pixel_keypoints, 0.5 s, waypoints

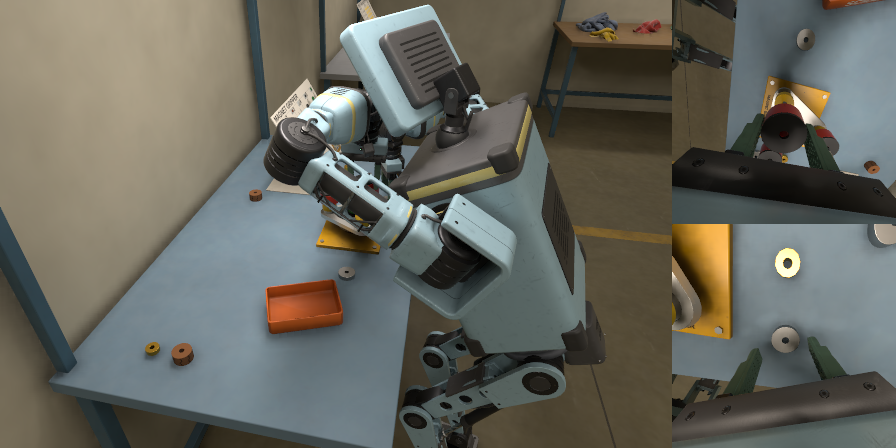R 166 -109 1463, 2 83 55, -19 -54 82, 65. L 72 -106 1187, 1 83 56, -98 -9 16, 54. Base. Camera 774, -1 -83 -56

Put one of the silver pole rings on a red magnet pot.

R551410513553470513546450512 L528382507515443506538446507 B500500500
